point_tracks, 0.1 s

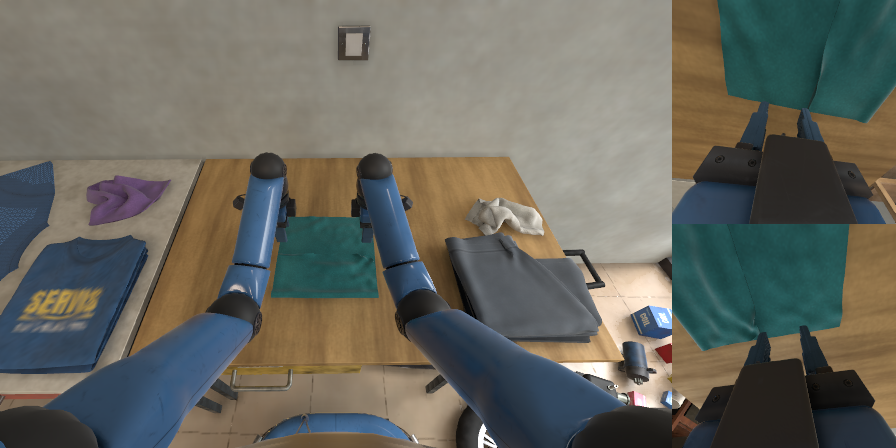R 85 19 840, 0 62 79, 1 -79 62, 44. L -148 18 839, 0 62 79, 0 79 -62, 44. Base. Head 0 52. Camera 1532, 0 -62 -78
0: (369.2, 200.9, 0.745)
1: (366.0, 239.3, 0.820)
2: (364.8, 220.9, 0.859)
10: (275.1, 200.4, 0.745)
11: (280.5, 238.9, 0.820)
12: (283.1, 220.7, 0.859)
base: (0.000, 0.000, 0.000)
head: (-0.001, 0.902)

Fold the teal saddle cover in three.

0: (369.8, 199.4, 0.749)
1: (366.6, 237.8, 0.823)
2: (365.3, 219.6, 0.863)
10: (275.3, 198.9, 0.749)
11: (280.7, 237.4, 0.823)
12: (283.3, 219.3, 0.862)
head: (-0.003, 0.903)
